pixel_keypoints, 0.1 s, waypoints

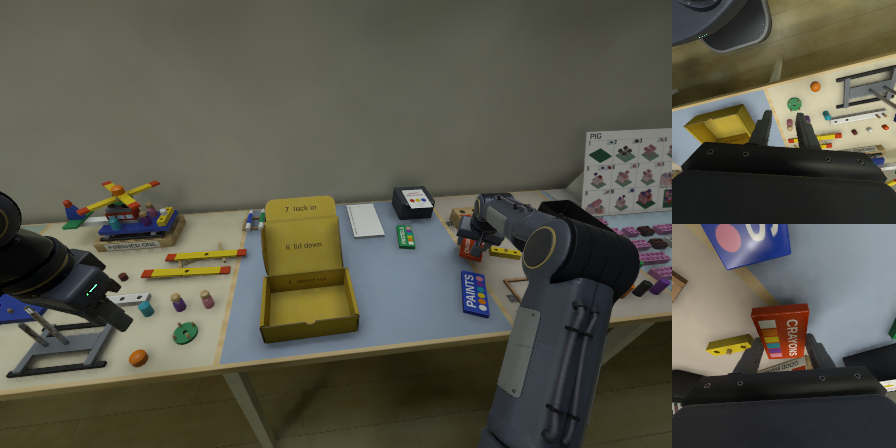R 415 61 849, 19 44 87, -91 -25 33, 60. L -337 142 416, 4 68 73, -98 -13 18, 34. Base. Camera 613, 0 -79 -62

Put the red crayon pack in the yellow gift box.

R653472426653506442626499433 L209577496260636499290645500 B500500500
